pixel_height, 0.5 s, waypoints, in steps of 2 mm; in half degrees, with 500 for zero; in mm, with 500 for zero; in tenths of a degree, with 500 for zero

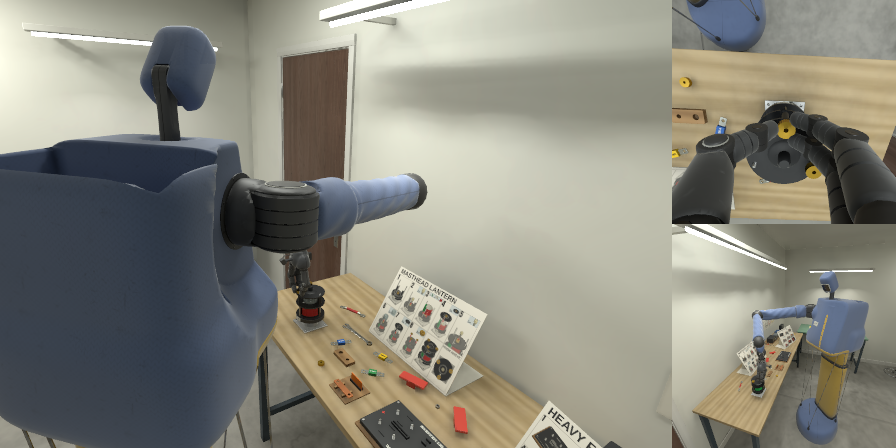R -122 752 1391, 1 100 1, -52 0 86, 13, tips 0 -19 176, 15 17 178, -15 16 178. Base. Camera 1780, 1 32 95, 100 -3 0

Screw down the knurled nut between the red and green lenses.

R299288514500569501488t500509497i500494498m500494498 B500500500
